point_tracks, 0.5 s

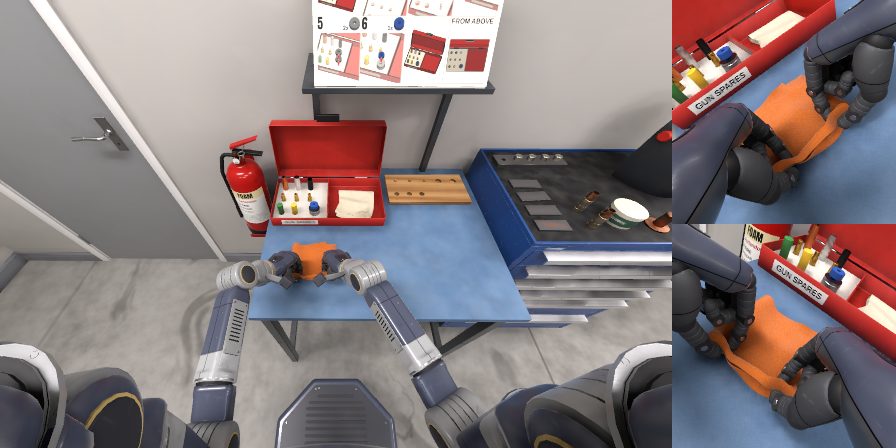R -33 157 774, -29 61 74, -28 -79 54, 0, tips 16 38 123, 16 57 124, 7 44 69, -10 41 62, -21 40 56. L -117 161 770, 28 61 74, -30 79 -53, 0, tips 16 -37 124, 16 -58 125, 6 -44 70, -10 -41 63, -21 -40 56. Base. Head 0 52. Camera 1571, 0 -62 -79
0: (335.6, 253.5, 0.685)
1: (325.4, 276.3, 0.768)
2: (323.7, 270.5, 0.779)
3: (0.016, 0.038, 0.123)
4: (0.016, 0.057, 0.124)
5: (0.007, 0.044, 0.069)
6: (-0.010, 0.041, 0.062)
7: (-0.021, 0.040, 0.056)
10: (280.2, 255.0, 0.681)
11: (296.2, 277.8, 0.764)
12: (298.6, 272.0, 0.775)
13: (0.016, -0.037, 0.124)
14: (0.016, -0.058, 0.125)
15: (0.006, -0.044, 0.070)
16: (-0.010, -0.041, 0.063)
17: (-0.021, -0.040, 0.056)
base: (0.000, 0.000, 0.000)
head: (-0.001, 0.907)

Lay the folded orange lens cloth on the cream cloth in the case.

0: (335.2, 252.3, 0.688)
1: (325.1, 275.2, 0.772)
2: (323.4, 269.5, 0.782)
3: (0.016, 0.045, 0.121)
4: (0.017, 0.052, 0.122)
5: (0.007, 0.044, 0.064)
6: (-0.010, 0.042, 0.057)
7: (-0.022, 0.041, 0.052)
10: (281.1, 253.4, 0.684)
11: (296.9, 276.3, 0.768)
12: (299.4, 270.5, 0.779)
13: (0.016, -0.040, 0.123)
14: (0.017, -0.055, 0.124)
15: (0.006, -0.044, 0.068)
16: (-0.010, -0.042, 0.060)
17: (-0.021, -0.040, 0.054)
